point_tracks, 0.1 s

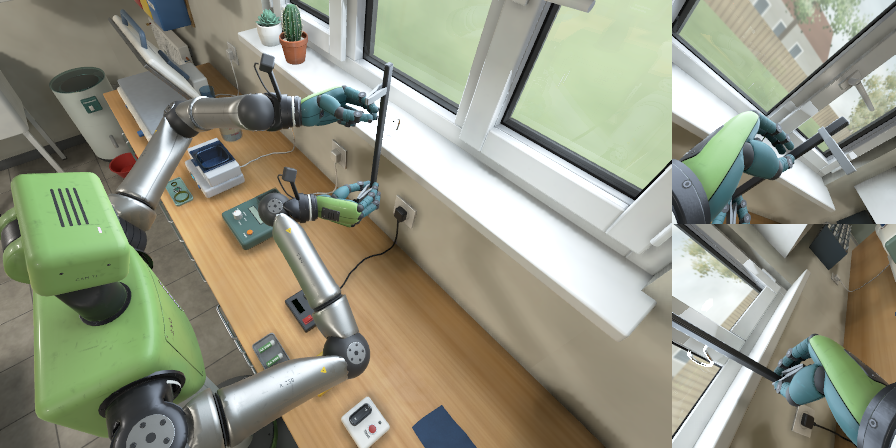R 81 -83 783, 69 -53 49, 72 57 -39, 4, tips 13 34 124, 22 53 124, 7 54 124, -10 43 56, -22 42 51. L 64 -211 664, 84 45 -30, -54 66 -52, 5, tips 15 -36 124, 23 -56 126, 6 -57 125, -10 -40 65, -21 -39 59. Camera 981, 0 -63 -77
0: (334.2, 213.9, 0.724)
1: (366.6, 183.7, 0.788)
2: (374.6, 189.3, 0.778)
3: (0.013, 0.034, 0.124)
4: (0.022, 0.053, 0.124)
5: (0.007, 0.054, 0.124)
6: (-0.010, 0.043, 0.056)
7: (-0.022, 0.042, 0.051)
10: (317.0, 92.7, 0.701)
11: (365.2, 116.7, 0.658)
12: (371.6, 110.2, 0.671)
13: (0.015, -0.036, 0.124)
14: (0.023, -0.056, 0.126)
15: (0.006, -0.057, 0.125)
16: (-0.010, -0.040, 0.065)
17: (-0.021, -0.039, 0.059)

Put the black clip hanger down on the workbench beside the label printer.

0: (334.1, 213.8, 0.724)
1: (367.2, 184.1, 0.787)
2: (373.9, 188.8, 0.779)
3: (0.019, 0.067, 0.109)
4: (0.019, 0.033, 0.114)
5: (0.004, 0.036, 0.113)
10: (316.8, 92.6, 0.700)
11: (365.6, 115.9, 0.659)
12: (370.7, 110.7, 0.669)
13: (0.016, -0.041, 0.123)
14: (0.023, -0.053, 0.125)
15: (0.006, -0.055, 0.124)
